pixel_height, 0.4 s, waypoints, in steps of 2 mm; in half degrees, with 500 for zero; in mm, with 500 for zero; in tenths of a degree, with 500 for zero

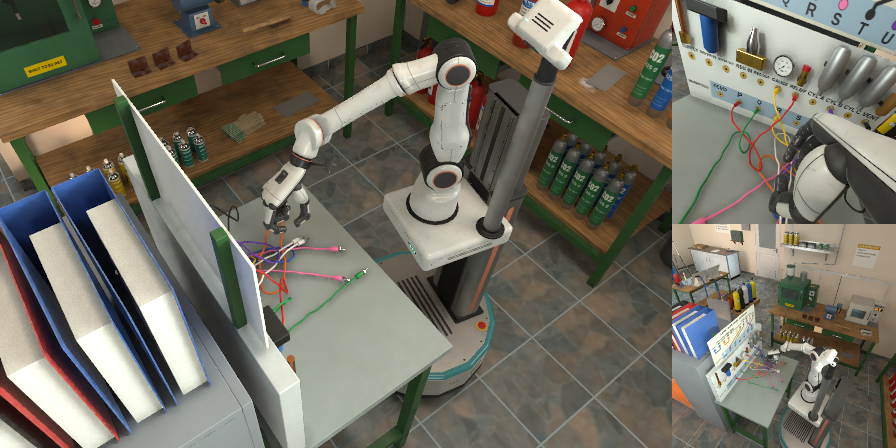R -114 1225 1002, 15 96 -24, -85 0 -52, 11, tips 24 44 155, 25 90 156, 9 62 105, -14 57 94, -30 55 85. Base. Camera 1409, 1 77 64, 100 -1 0

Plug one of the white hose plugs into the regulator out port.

R290215093513445497499t500500500i500500500m500500500r500500500l501501500 B500500500
